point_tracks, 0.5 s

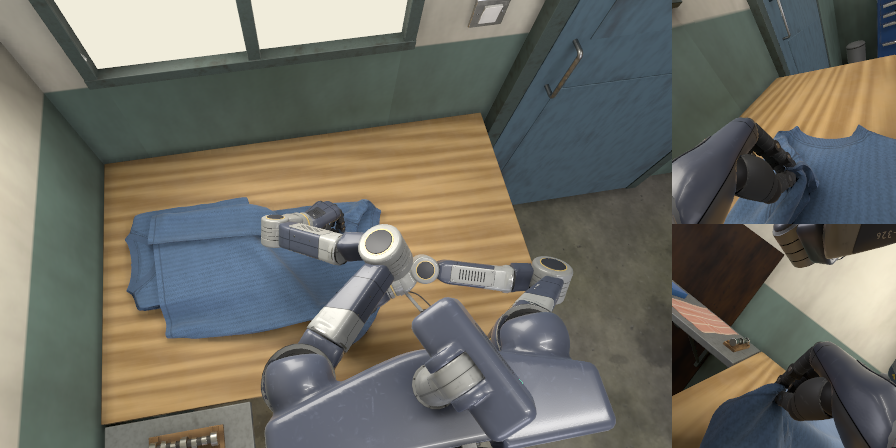R 13 236 1189, -59 55 59, -68 4 -73, 0, tips 13 44 124, 22 54 127, 3 46 124, -12 47 122, -28 48 109. L 8 15 1332, 34 38 86, -62 78 -10, 0, tips 14 -38 124, 21 -52 126, 5 -49 125, -12 -47 121, -28 -49 109. Base. Camera 1314, 2 -39 -92
0: (371.7, 297.4, 1.118)
1: (343.0, 319.1, 1.197)
2: (337.5, 320.6, 1.182)
3: (0.013, 0.044, 0.124)
4: (0.022, 0.054, 0.127)
5: (0.003, 0.046, 0.124)
6: (-0.012, 0.047, 0.122)
7: (-0.028, 0.048, 0.109)
10: (322.0, 210.7, 1.229)
11: (335.7, 231.3, 1.331)
12: (340.3, 225.6, 1.333)
13: (0.014, -0.038, 0.124)
14: (0.021, -0.052, 0.126)
15: (0.005, -0.049, 0.125)
16: (-0.012, -0.047, 0.121)
17: (-0.028, -0.049, 0.109)
base: (0.000, 0.000, 0.000)

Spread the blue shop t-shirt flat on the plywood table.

0: (371.7, 297.5, 1.118)
1: (343.0, 319.1, 1.196)
2: (337.5, 320.7, 1.182)
3: (0.020, 0.079, 0.104)
4: (0.018, 0.029, 0.115)
5: (0.005, 0.038, 0.119)
10: (318.2, 229.5, 1.250)
11: (332.0, 248.3, 1.352)
12: (336.5, 242.7, 1.354)
13: (0.020, -0.075, 0.104)
14: (0.019, -0.028, 0.114)
15: (0.005, -0.038, 0.120)
